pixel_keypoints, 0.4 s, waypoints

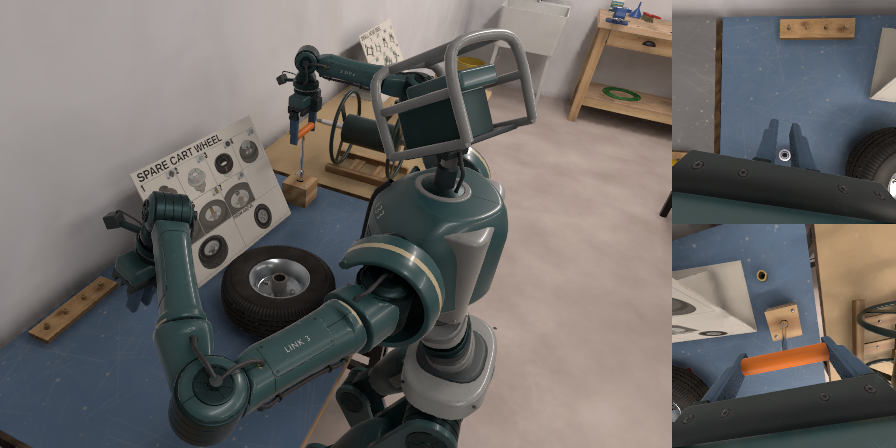R -93 -256 1473, -9 82 56, 40 -49 78, 100. L -341 133 906, -42 72 55, 52 -31 80, 17. Base. Camera 844, 10 -82 -56

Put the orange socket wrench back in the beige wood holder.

R469306503458378506474358500 L320541500313605500295619501 B500500500
